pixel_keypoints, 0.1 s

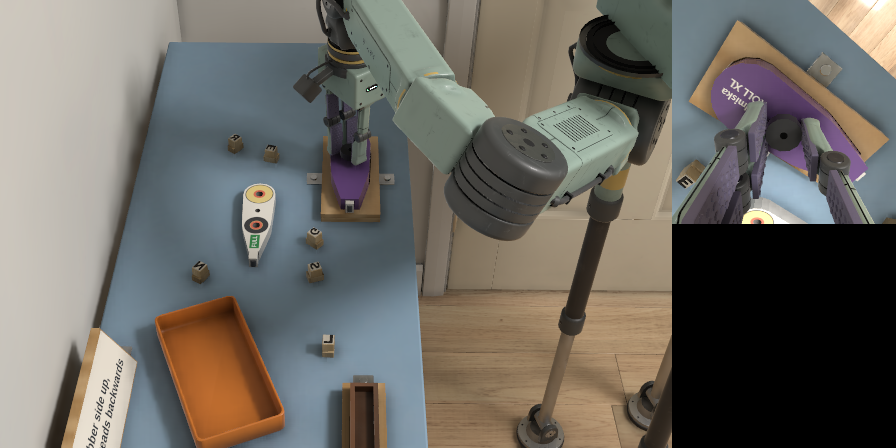R 20 -109 1359, 0 72 69, 59 56 -58, 25. Camera 914, 0 -73 -69

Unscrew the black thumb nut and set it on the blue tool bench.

R515273500501374496526387504
